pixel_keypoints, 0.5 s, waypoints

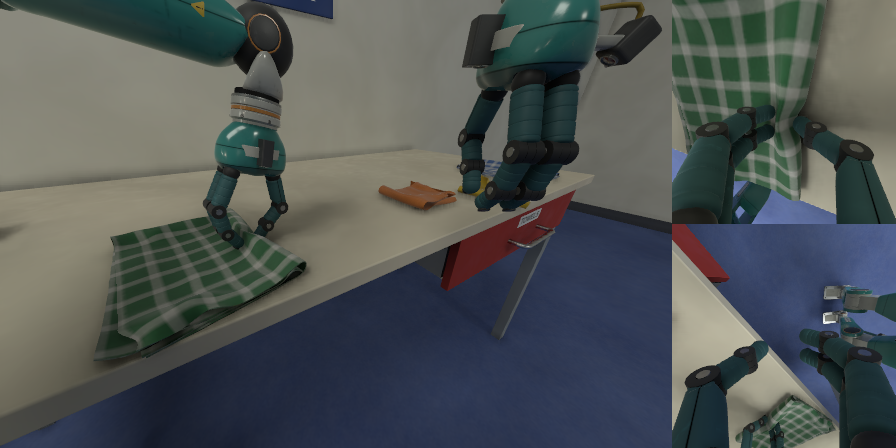R 151 -38 227, -1 90 44, -4 44 -90, 32, tips 0 -25 145, 12 24 146, -12 24 146. L -129 13 326, -18 94 28, 73 -7 68, 18, tips 0 18 146, 12 -17 147, -12 -17 147. Base. Head 0 26. Camera 976, 0 -90 -44

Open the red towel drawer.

R693221500633433508664457490t500500500i500500500m500500500 L425388523414513470400512506t500490500i500510500m500510500
